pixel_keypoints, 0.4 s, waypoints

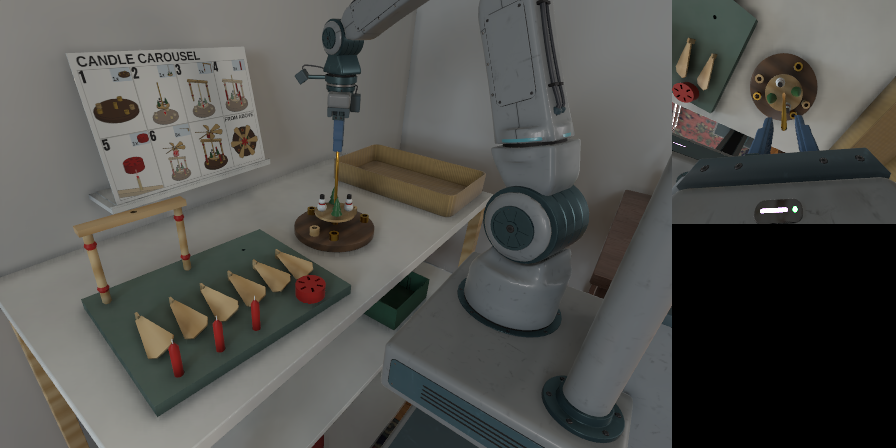R 5 -187 910, -4 88 48, 8 -47 88, 30. Base. Camera 504, 4 -88 -48

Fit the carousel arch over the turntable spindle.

R491241427489335426488327437 B500500500
